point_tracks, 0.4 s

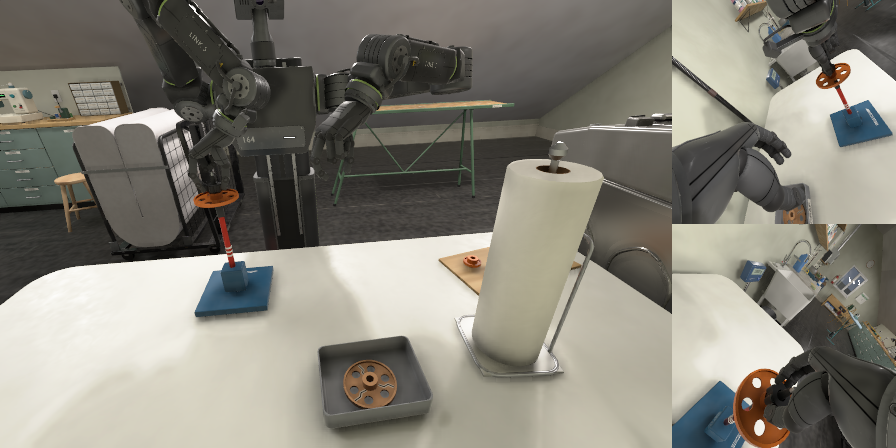R -253 -81 639, 4 89 45, -99 9 -8, 25, tips 15 20 104, 21 58 105, 6 58 106, -8 36 47, -18 35 43. L -2 -98 558, 4 89 45, 83 -28 48, 38, tips 13 -14 105, 20 -64 106, 5 -64 105, -9 -34 56, -18 -32 50. Base. Camera 487, -4 -89 -45
0: (198.8, 123.9, 0.585)
1: (224.0, 183.2, 0.640)
2: (201.5, 184.9, 0.637)
3: (0.015, 0.020, 0.104)
4: (0.021, 0.058, 0.105)
5: (0.006, 0.058, 0.106)
6: (-0.008, 0.036, 0.047)
7: (-0.018, 0.035, 0.043)
10: (331.1, 97.4, 0.503)
11: (347.1, 165.8, 0.571)
12: (320.3, 172.0, 0.544)
13: (0.013, -0.014, 0.105)
14: (0.020, -0.064, 0.106)
15: (0.005, -0.064, 0.105)
16: (-0.009, -0.034, 0.056)
17: (-0.018, -0.032, 0.050)
base: (0.000, 0.000, 0.000)

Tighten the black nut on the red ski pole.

0: (198.6, 123.8, 0.586)
1: (226.1, 180.1, 0.658)
2: (198.6, 187.8, 0.621)
3: (0.012, 0.012, 0.104)
4: (0.020, 0.065, 0.105)
5: (0.006, 0.065, 0.106)
6: (-0.008, 0.035, 0.050)
7: (-0.018, 0.034, 0.046)
10: (331.2, 97.4, 0.503)
11: (347.2, 165.7, 0.572)
12: (320.2, 172.0, 0.544)
16: (-0.009, -0.034, 0.055)
17: (-0.018, -0.032, 0.049)
